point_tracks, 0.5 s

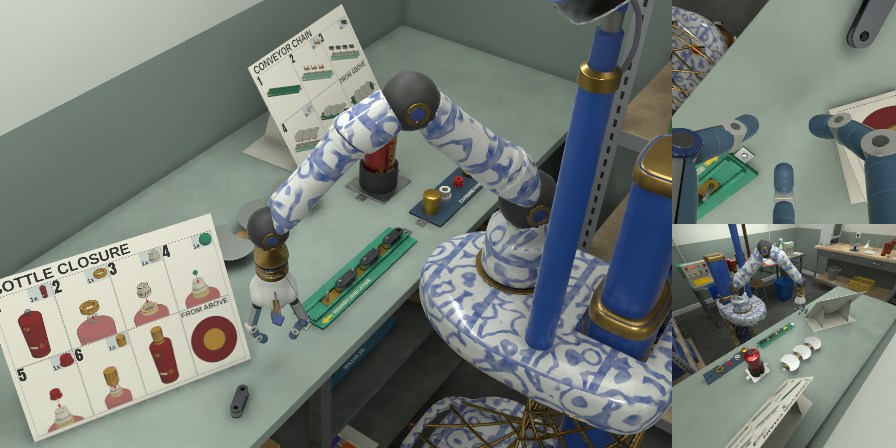R -112 200 1589, 2 77 64, -93 -22 28, 48, tips 0 -32 147, 28 16 147, -27 16 146. Base. Camera 1253, 0 -77 -64
0: (272.3, 282.1, 1.512)
1: (292.6, 331.8, 1.580)
2: (260.2, 322.7, 1.599)
3: (0.000, -0.032, 0.147)
4: (0.028, 0.016, 0.147)
5: (-0.027, 0.016, 0.146)
base: (0.000, 0.000, 0.000)

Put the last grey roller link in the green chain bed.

0: (235.7, 324.5, 1.447)
1: (258.9, 372.6, 1.518)
2: (223.5, 366.4, 1.530)
4: (0.027, 0.016, 0.147)
5: (-0.027, 0.015, 0.146)
